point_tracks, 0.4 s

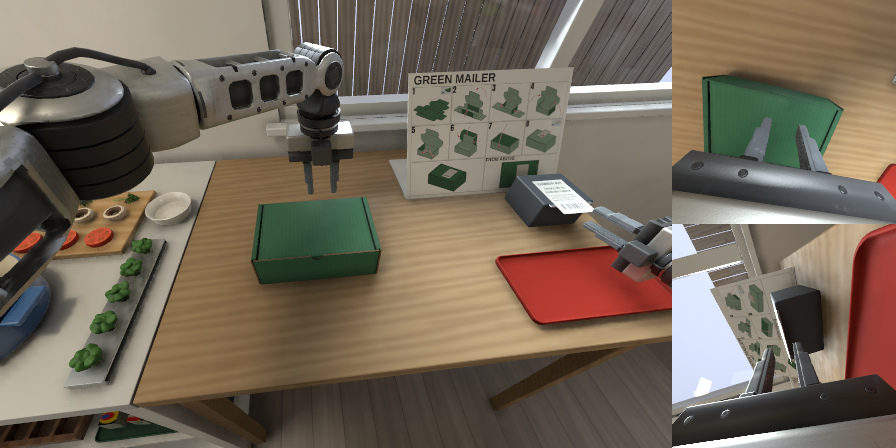R 537 -9 557, -28 -59 76, 1 79 61, 27. L -28 -75 539, 0 69 72, 99 -7 7, 35. Base. Head -7 46. Camera 476, 0 -70 -72
0: (667.2, 258.6, 0.465)
1: (603.3, 209.2, 0.543)
2: (590.1, 227.4, 0.571)
10: (318.5, 128.0, 0.452)
11: (334.7, 184.3, 0.541)
12: (307.3, 186.1, 0.537)
base: (0.000, 0.000, 0.000)
head: (-0.119, 0.801)

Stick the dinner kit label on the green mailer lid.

0: (647.1, 247.5, 0.490)
1: (587.5, 203.4, 0.569)
2: (577.8, 217.9, 0.593)
10: (318.5, 128.1, 0.453)
11: (334.7, 184.3, 0.541)
12: (307.3, 186.1, 0.537)
